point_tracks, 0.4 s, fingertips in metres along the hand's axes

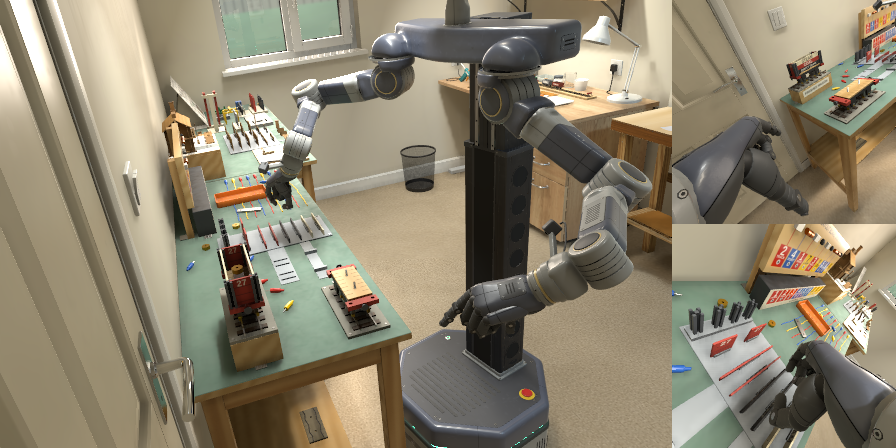R -166 -47 1567, 11 91 41, -65 -24 72, 20, tips 16 22 106, 17 72 107, 6 43 75, -9 41 66, -22 39 60. L 247 176 906, -13 71 69, 99 11 8, 72, tips 15 12 123, 15 -106 123, 6 -43 75, -10 -40 66, -21 -39 60. Base. Camera 719, -11 -89 -43
0: (273.5, 169.6, 1.518)
1: (283.8, 208.8, 1.552)
2: (276.1, 205.8, 1.581)
3 thumb: (0.016, 0.022, 0.106)
4 index: (0.017, 0.072, 0.107)
5 middle: (0.006, 0.043, 0.075)
6 ring: (-0.009, 0.041, 0.066)
7 little: (-0.022, 0.039, 0.060)
10: (501.0, 280.3, 0.823)
11: (502.2, 326.6, 0.909)
12: (450.9, 321.4, 0.902)
13 thumb: (0.015, 0.012, 0.123)
14 index: (0.015, -0.106, 0.123)
15 middle: (0.006, -0.043, 0.075)
16 ring: (-0.010, -0.040, 0.066)
17 little: (-0.021, -0.039, 0.060)
base: (0.000, 0.000, 0.000)

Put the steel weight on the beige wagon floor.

0: (260.3, 166.6, 1.602)
1: (268.8, 204.3, 1.635)
2: (264.7, 200.3, 1.670)
3 thumb: (0.016, 0.021, 0.106)
4 index: (0.016, 0.072, 0.107)
5 middle: (0.006, 0.043, 0.074)
6 ring: (-0.010, 0.041, 0.066)
7 little: (-0.021, 0.039, 0.059)
10: (501.0, 280.2, 0.823)
11: (502.2, 326.6, 0.909)
12: (450.9, 321.4, 0.902)
13 thumb: (0.015, 0.013, 0.123)
14 index: (0.016, -0.106, 0.124)
15 middle: (0.006, -0.044, 0.075)
17 little: (-0.021, -0.039, 0.059)
